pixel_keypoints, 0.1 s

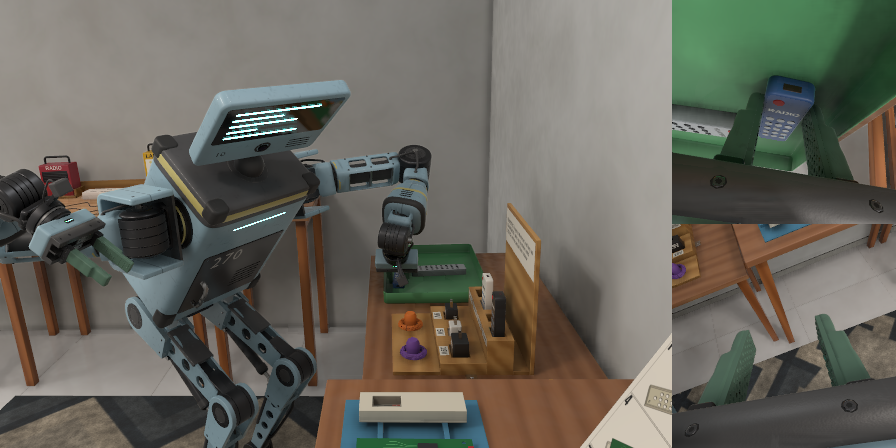R -366 77 933, 80 60 -5, -27 29 -92, 50. L 178 155 1596, 15 58 80, -98 0 18, 32. Base. Camera 643, -5 -96 -29

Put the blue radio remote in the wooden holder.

L559543499554577498569577500 B500500500
